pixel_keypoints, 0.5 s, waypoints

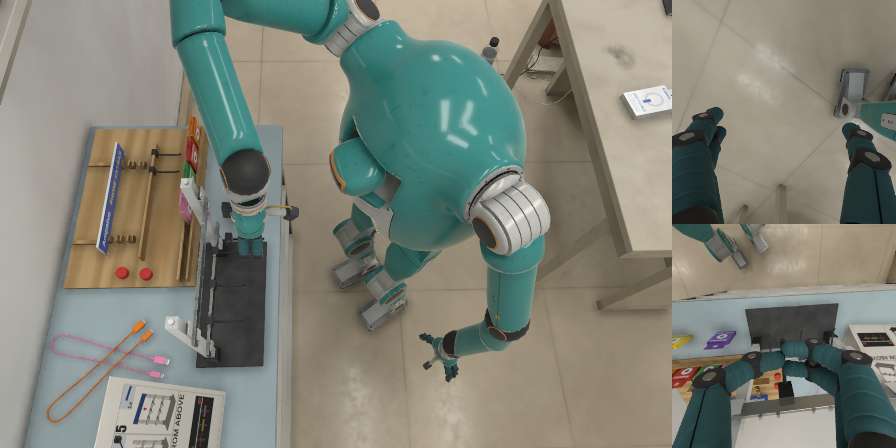R -159 32 928, -10 47 88, 4 88 -47, 0, tips 0 -8 129, 12 6 130, -12 6 130. L 320 421 1533, -3 40 92, -55 -77 32, 126, tips 0 75 145, 12 -74 147, -12 -74 147. Base. Camera 1916, 3 -40 -92

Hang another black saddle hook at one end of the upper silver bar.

R390568424397600433396615432t500517487i500485489m500485489 L608687500 B500500500
